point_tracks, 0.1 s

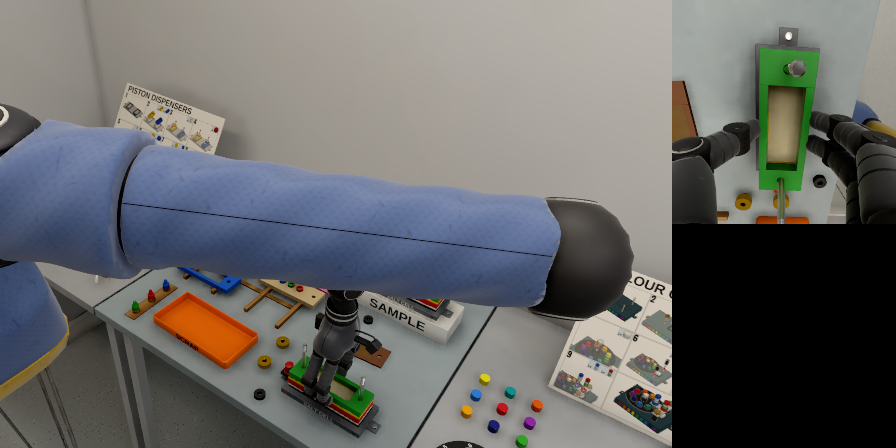R -8 315 1114, -10 83 55, -54 41 -73, 50, tips 0 -37 176, 15 36 178, -15 36 178. Base. Camera 948, 7 -82 -56
0: (336.8, 337.1, 1.048)
1: (340.2, 369.8, 1.139)
2: (321.0, 391.5, 1.088)
3: (0.000, -0.037, 0.176)
4: (0.015, 0.036, 0.178)
5: (-0.015, 0.036, 0.178)
base: (0.000, 0.000, 0.000)

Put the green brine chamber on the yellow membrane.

0: (336.4, 337.7, 1.049)
1: (339.5, 370.6, 1.139)
2: (320.9, 391.6, 1.089)
3: (0.000, -0.038, 0.176)
4: (0.015, 0.037, 0.178)
5: (-0.015, 0.037, 0.178)
